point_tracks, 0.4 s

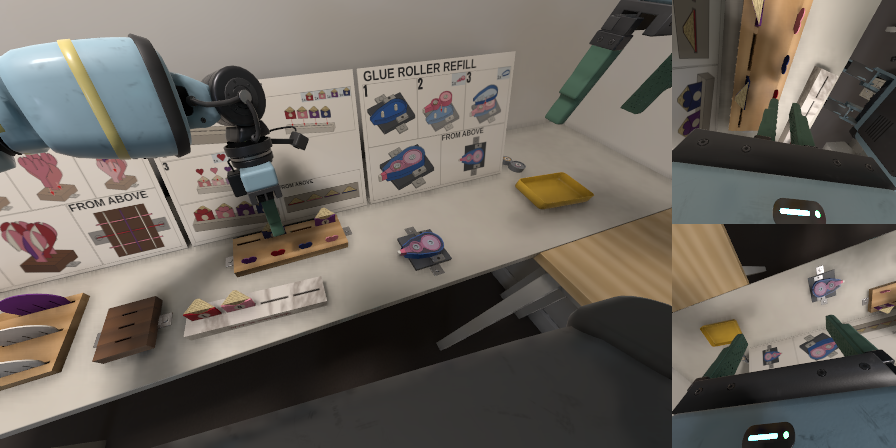R 327 -145 276, 0 63 78, -97 18 -14, 110. L -112 3 418, 15 84 53, 38 45 -81, 17. Base. Camera 1224, 0 -63 -77
0: (735.4, -48.1, 0.183)
1: (641.4, 99.8, 0.285)
2: (556.5, 110.6, 0.266)
10: (253.2, 161.2, 0.354)
11: (276.8, 229.1, 0.403)
12: (273.6, 220.0, 0.433)
base: (0.000, 0.000, 0.000)

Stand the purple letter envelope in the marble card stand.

0: (735.7, -48.0, 0.183)
1: (641.4, 99.9, 0.285)
2: (556.6, 110.5, 0.266)
10: (289.8, 140.9, 0.398)
11: (307.5, 203.9, 0.448)
12: (302.5, 197.2, 0.478)
